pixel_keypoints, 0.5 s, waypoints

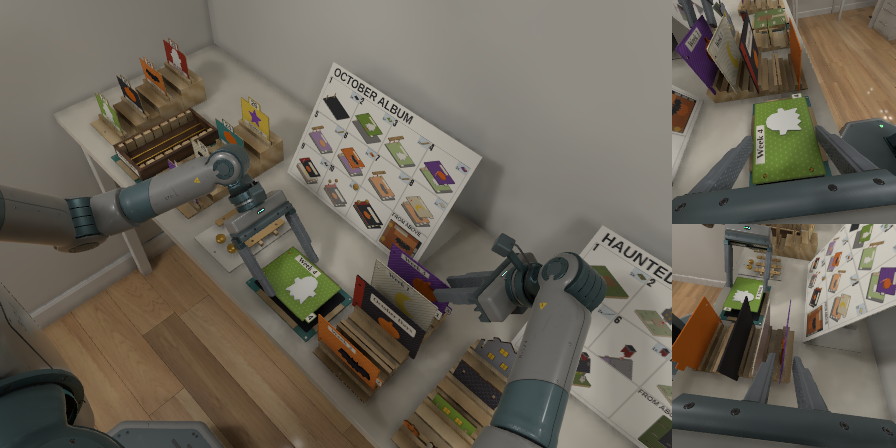R 209 121 923, -48 14 87, 70 -53 47, 30. L -93 103 1037, 45 85 28, -71 53 -47, 109. Base. Camera 922, 5 -63 -78

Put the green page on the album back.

L428506511433603512476553509 B500500500
